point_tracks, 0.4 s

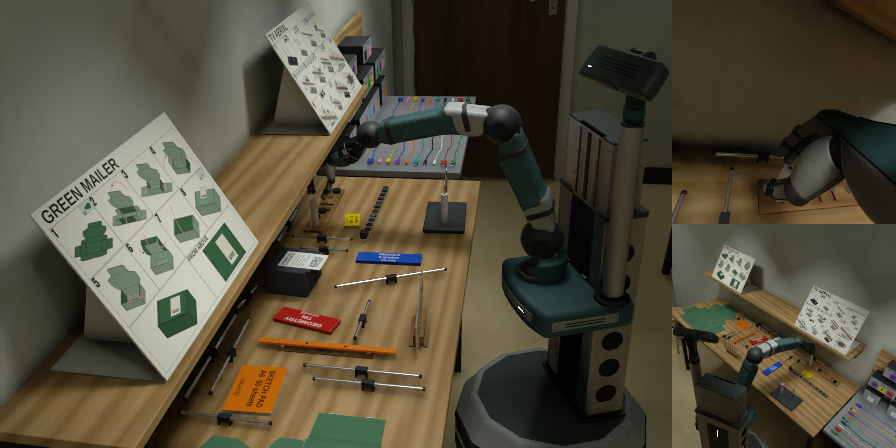R -53 -92 2153, -26 93 24, -74 -35 57, 32, tips 15 23 125, 21 71 126, 4 71 125. Base. Camera 1025, -7 -89 -45
0: (327.3, 151.2, 2.123)
1: (323.2, 194.2, 2.138)
2: (310.1, 188.2, 2.168)
3: (0.015, 0.023, 0.125)
4: (0.021, 0.071, 0.126)
5: (0.004, 0.071, 0.125)
base: (0.000, 0.000, 0.000)

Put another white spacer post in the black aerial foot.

0: (323.1, 152.5, 2.175)
1: (317.7, 194.4, 2.179)
2: (306.9, 189.2, 2.216)
base: (0.000, 0.000, 0.001)
